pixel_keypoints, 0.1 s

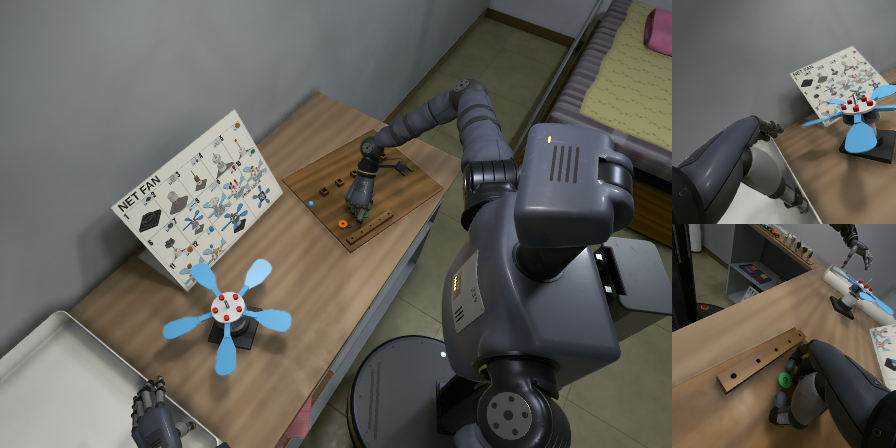R 93 -26 1337, 7 63 77, -41 72 -55, 21, tips 17 22 107, 17 72 108, 6 43 74, -10 40 66, -21 39 60. L -337 375 862, -14 1 99, 58 81 8, 96, tips 15 12 123, 21 -106 124, 4 -106 125, -12 -107 122, -28 -104 102. Base. Camera 1088, 5 -57 -82

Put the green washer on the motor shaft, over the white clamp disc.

R527448500529482498526491502t500505500i500495500m500500500r500500500l500500500 L322809500 B500500500
